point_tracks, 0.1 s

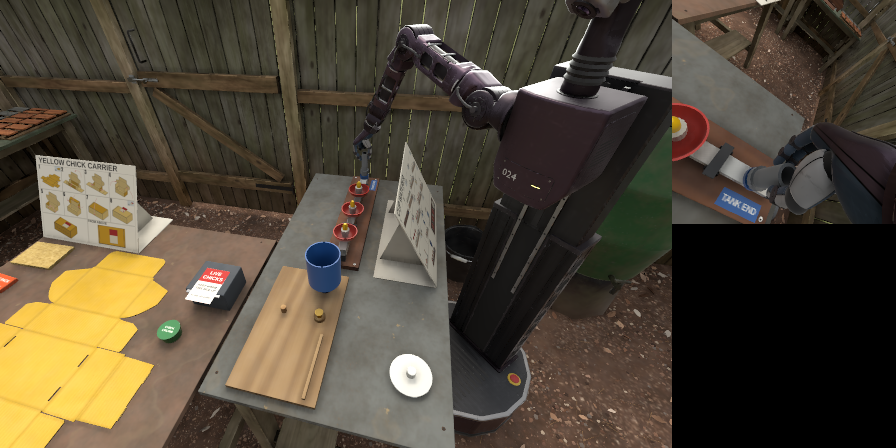R 115 -271 1242, 27 79 55, -89 -2 46, 19, tips 11 22 104, 20 54 105, 5 54 105, -8 33 52, -18 33 47. Base. Camera 758, -3 -76 -65
0: (356.7, 127.7, 1.176)
1: (368.0, 155.8, 1.233)
2: (359.0, 156.5, 1.251)
3: (0.011, 0.022, 0.104)
4: (0.020, 0.054, 0.105)
5: (0.005, 0.054, 0.105)
6: (-0.008, 0.033, 0.052)
7: (-0.018, 0.033, 0.047)
base: (0.000, 0.000, 0.000)

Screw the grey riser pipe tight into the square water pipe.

0: (358.8, 126.3, 1.187)
1: (365.3, 156.5, 1.234)
2: (361.4, 155.8, 1.252)
3: (0.014, 0.034, 0.101)
4: (0.019, 0.047, 0.103)
5: (0.005, 0.047, 0.103)
6: (-0.008, 0.033, 0.051)
7: (-0.018, 0.033, 0.045)
